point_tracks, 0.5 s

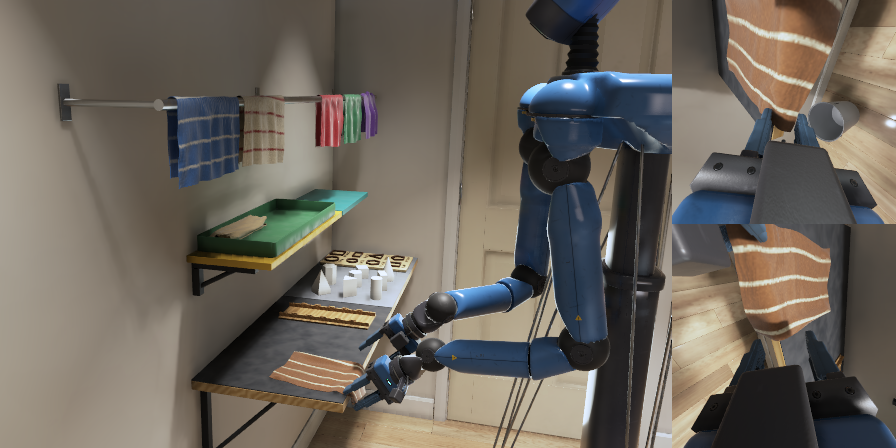R 94 340 1542, -74 60 29, -63 -78 1, 60. L 44 412 1424, -78 53 34, 57 82 2, 35. Base. Camera 1468, 2 -98 -22
0: (407.8, 329.5, 1.507)
1: (381.2, 367.2, 1.541)
2: (361.8, 343.0, 1.542)
10: (394.3, 373.8, 1.384)
11: (359.9, 405.6, 1.425)
12: (346.8, 386.7, 1.424)
base: (0.000, 0.000, 0.000)

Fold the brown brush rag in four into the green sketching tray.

0: (407.6, 329.5, 1.507)
1: (381.0, 367.3, 1.541)
2: (361.6, 343.1, 1.542)
10: (394.2, 374.2, 1.384)
11: (355.2, 400.5, 1.425)
12: (346.5, 385.5, 1.423)
